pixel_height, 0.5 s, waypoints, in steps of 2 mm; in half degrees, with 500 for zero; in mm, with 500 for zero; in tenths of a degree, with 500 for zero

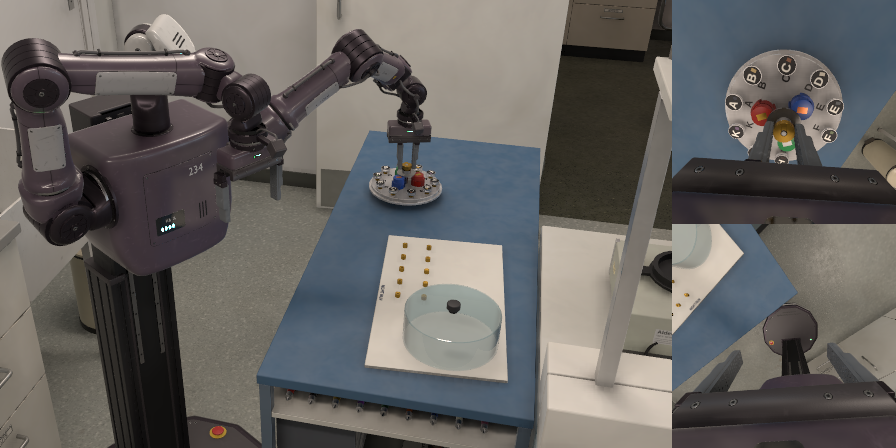R -147 736 1308, 0 100 0, -71 0 -71, 110. L 204 984 1977, 0 100 0, -100 0 -7, 26. Base. Camera 1952, 1 51 86, 100 -1 0

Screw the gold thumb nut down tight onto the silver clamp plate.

R250202608 L406163484500528500474 B500500500
